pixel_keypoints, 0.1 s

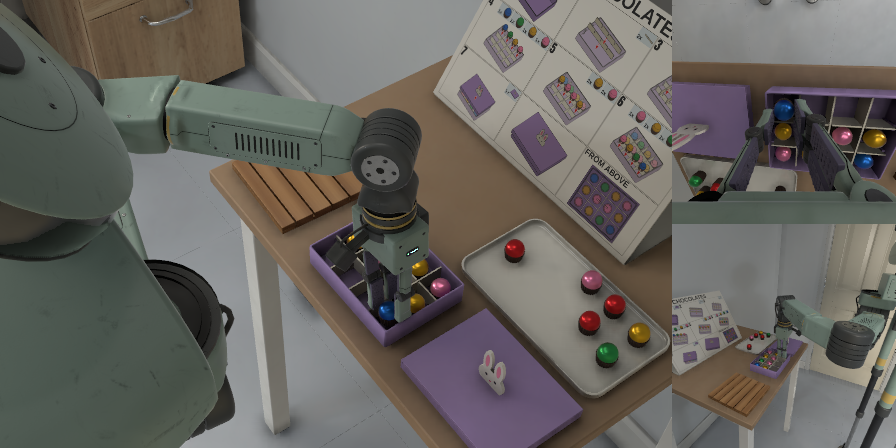R 72 95 1228, 7 72 69, -57 -54 61, 25. Base. Camera 1054, 0 -64 -76

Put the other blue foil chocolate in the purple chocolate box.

R552511501566625502546597500 B500500500
